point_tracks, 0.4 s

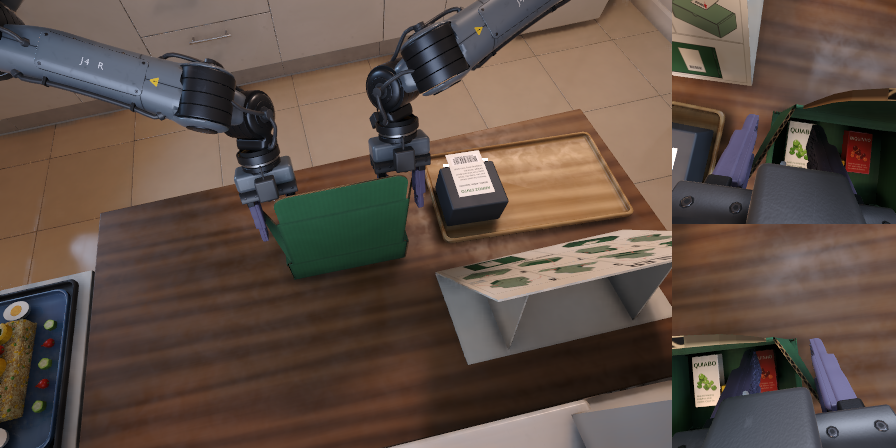R -99 7 722, 19 84 51, -97 24 -5, 51. L 121 -41 732, 15 85 51, -98 18 -1, 50. Base. Camera 1594, -7 -48 -87
0: (261.5, 166.1, 0.660)
1: (299.2, 222.2, 0.723)
2: (260.9, 231.7, 0.720)
10: (397.1, 137.5, 0.671)
11: (382.7, 203.8, 0.731)
12: (420.2, 197.1, 0.732)
base: (0.000, 0.000, 0.000)

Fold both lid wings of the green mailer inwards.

0: (230.7, 158.2, 0.667)
1: (280.6, 206.6, 0.731)
2: (246.5, 226.4, 0.716)
10: (420.9, 118.6, 0.681)
11: (392.8, 182.4, 0.741)
12: (431.1, 186.4, 0.731)
